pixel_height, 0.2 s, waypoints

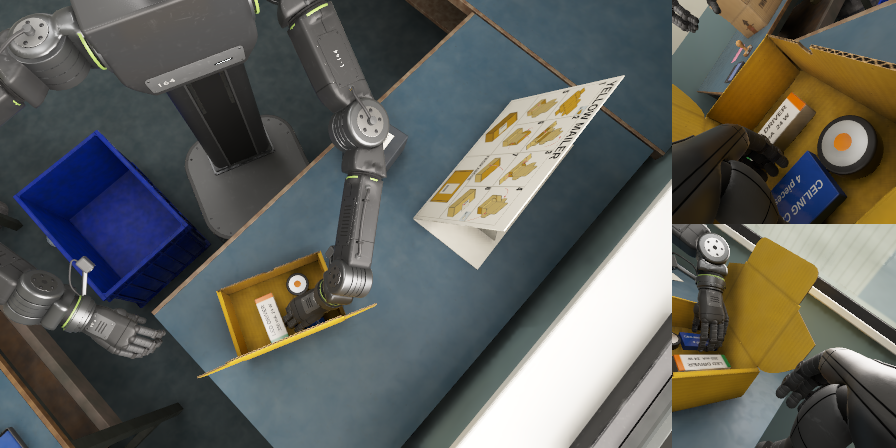R -350 883 34, 33 95 -2, 80 -29 -53, 40, tips 12 13 105, 18 66 105, 3 66 106, -10 66 102, -23 67 92. L -56 1021 80, 5 99 -12, 93 0 36, 60, tips 13 -2 105, 17 -75 106, 3 -75 105, -10 -75 102, -23 -77 91. Base. Camera 1045, 1 96 26, 100 -1 0

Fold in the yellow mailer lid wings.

R149327162500500500500t500499500i500500500m500500500r500500500l500500500 L304302073500498501501t500501500i500500500m500500500r500500500l500500500 B500500500
